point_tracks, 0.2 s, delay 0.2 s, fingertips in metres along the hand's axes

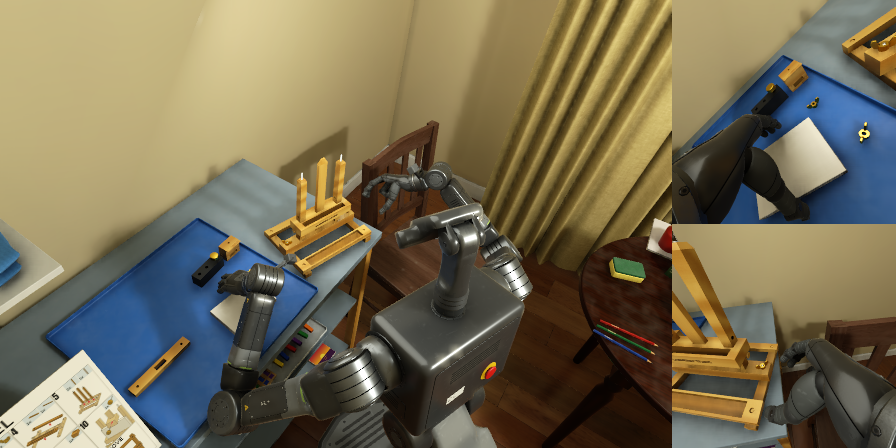R 124 -71 1523, -61 73 29, -51 -65 57, 70, tips 15 4 125, 24 89 126, 6 89 125, -10 40 66, -21 39 60. L -247 205 1312, -7 69 72, 75 51 -42, 96, tips 15 20 119, 21 -113 120, 4 -114 121, -13 -114 118, -27 -106 101. Base. Camera 1137, 7 -69 -72
0: (398.4, 171.9, 1.488)
1: (381.8, 209.6, 1.498)
2: (366.1, 192.0, 1.549)
3 thumb: (0.015, 0.004, 0.125)
4 index: (0.024, 0.089, 0.126)
5 middle: (0.006, 0.089, 0.125)
6 ring: (-0.010, 0.040, 0.066)
7 little: (-0.021, 0.039, 0.060)
10: (242.0, 270.4, 1.226)
11: (259.6, 309.8, 1.288)
12: (231.2, 285.5, 1.336)
13 thumb: (0.015, 0.020, 0.119)
14 index: (0.021, -0.113, 0.120)
15 middle: (0.004, -0.114, 0.121)
16 ring: (-0.013, -0.114, 0.118)
17 little: (-0.027, -0.106, 0.101)
base: (0.000, 0.000, 0.000)

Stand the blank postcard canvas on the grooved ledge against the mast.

4 index: (0.024, 0.090, 0.126)
6 ring: (-0.010, 0.041, 0.065)
7 little: (-0.021, 0.039, 0.059)
10: (241.5, 265.4, 1.213)
11: (259.3, 305.5, 1.275)
12: (230.6, 281.2, 1.323)
15 middle: (0.004, -0.113, 0.121)
16 ring: (-0.013, -0.113, 0.118)
17 little: (-0.027, -0.109, 0.098)
